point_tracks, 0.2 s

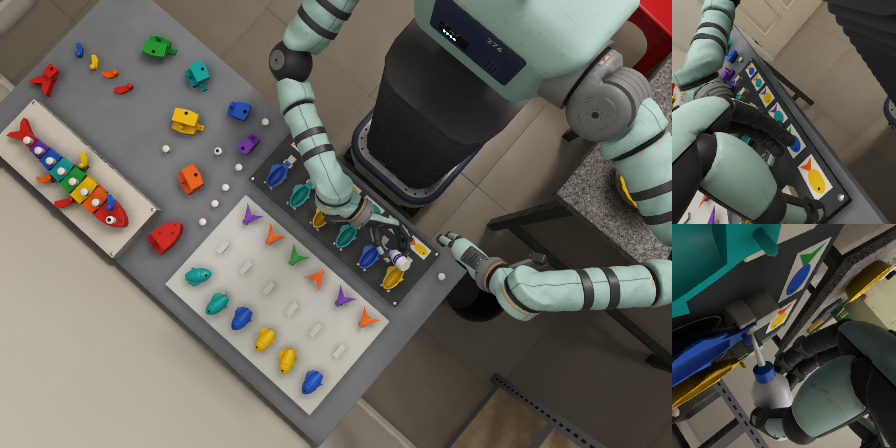R 133 71 969, 33 94 6, 87 -33 36, 22, tips 14 21 104, 21 56 105, 6 56 105. L 252 57 917, 0 9 100, 75 66 -6, 48, tips 13 -9 105, 20 -70 105, 6 -70 106. Base. Camera 1838, 0 -9 -100
0: (377.8, 203.8, 0.962)
1: (387.2, 258.5, 0.962)
2: (403.0, 251.7, 0.977)
3: (0.014, 0.021, 0.104)
4: (0.021, 0.056, 0.105)
5: (0.006, 0.056, 0.105)
10: (473.4, 248.8, 0.797)
11: (468.2, 261.2, 0.915)
12: (443.2, 239.5, 0.919)
13: (0.013, -0.009, 0.105)
14: (0.020, -0.070, 0.105)
15: (0.006, -0.070, 0.106)
base: (0.000, 0.000, 0.000)

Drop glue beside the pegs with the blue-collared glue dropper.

0: (377.9, 203.5, 0.962)
1: (389.9, 257.0, 0.965)
2: (400.2, 252.7, 0.975)
3: (0.015, 0.032, 0.102)
4: (0.020, 0.051, 0.104)
5: (0.005, 0.051, 0.103)
10: (473.4, 248.7, 0.797)
11: (468.2, 261.3, 0.915)
12: (443.2, 239.5, 0.919)
13: (0.013, -0.008, 0.105)
15: (0.006, -0.070, 0.105)
